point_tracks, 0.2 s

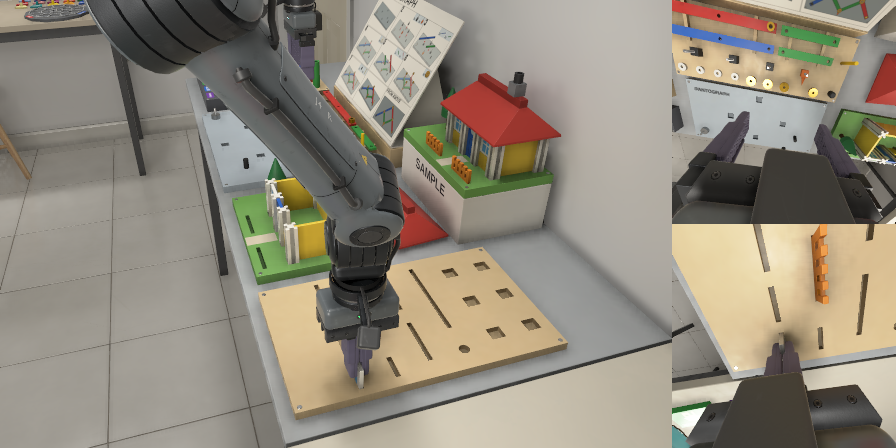R 28 187 775, 1 83 55, 96 -17 24, 5. L -77 -349 1275, 1 83 55, 30 53 -80, 94. Base. Camera 611, -1 -83 -55
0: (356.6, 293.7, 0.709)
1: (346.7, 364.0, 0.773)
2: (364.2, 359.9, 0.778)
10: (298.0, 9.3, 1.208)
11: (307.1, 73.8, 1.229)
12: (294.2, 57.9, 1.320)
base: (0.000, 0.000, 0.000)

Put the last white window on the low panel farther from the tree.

0: (353.8, 274.9, 0.705)
1: (345.9, 346.8, 0.769)
2: (360.1, 343.5, 0.774)
